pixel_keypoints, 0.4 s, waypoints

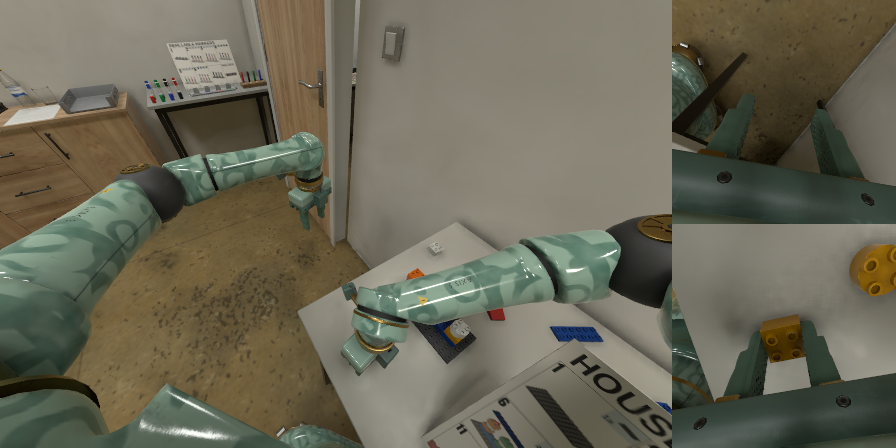R 65 272 469, 0 70 71, 75 -47 46, 31. L -64 -13 643, 1 70 72, 63 -56 54, 52. Base. Camera 1302, 0 -70 -71

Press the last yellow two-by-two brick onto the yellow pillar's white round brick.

R566638417545685438559664429 L473441500 B500500500
